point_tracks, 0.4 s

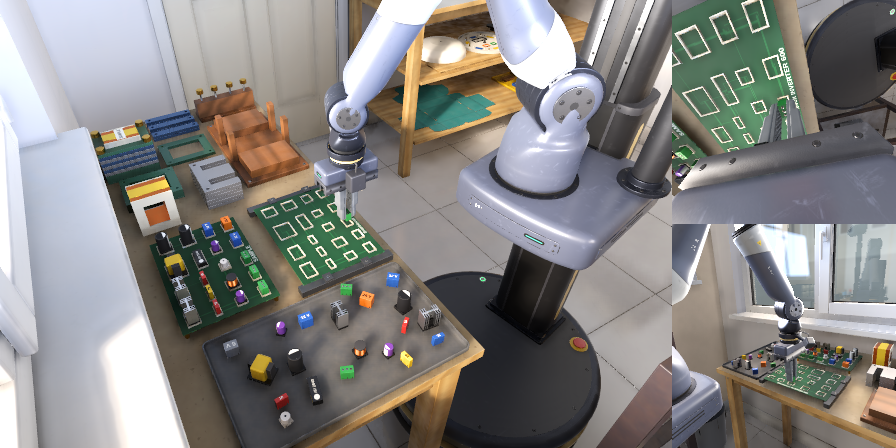R 20 -26 951, 1 75 66, 87 -33 36, 11. Base. Camera 655, -2 -75 -66
0: (345.3, 158.6, 0.872)
1: (338.6, 212.1, 0.946)
2: (352.0, 207.1, 0.957)
base: (0.000, 0.000, 0.000)

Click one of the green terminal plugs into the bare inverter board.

0: (346.3, 159.8, 0.872)
1: (341.7, 212.4, 0.948)
2: (350.7, 209.0, 0.955)
